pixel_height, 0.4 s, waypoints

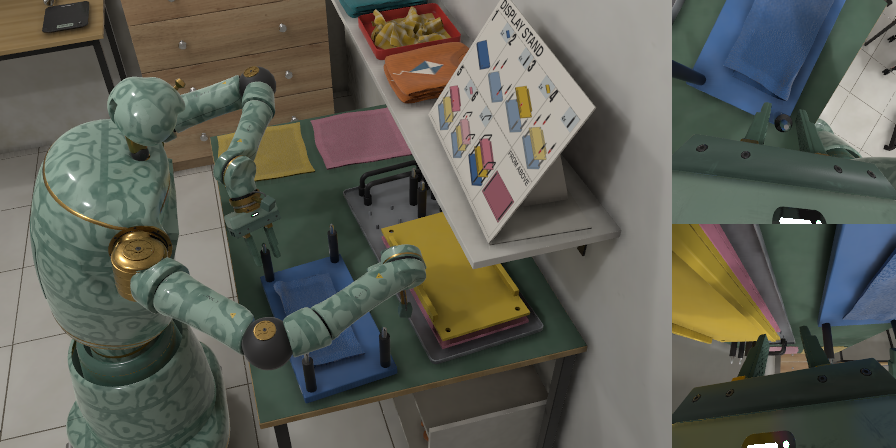R 43 1130 1085, -8 73 68, -94 17 -30, 44. L -232 1133 1147, 24 89 -39, -84 -1 -55, 35. Base. Camera 1237, -5 67 74, 100 7 0

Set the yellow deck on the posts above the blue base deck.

R407266096502499498500 L257227165500500500500 B500500500
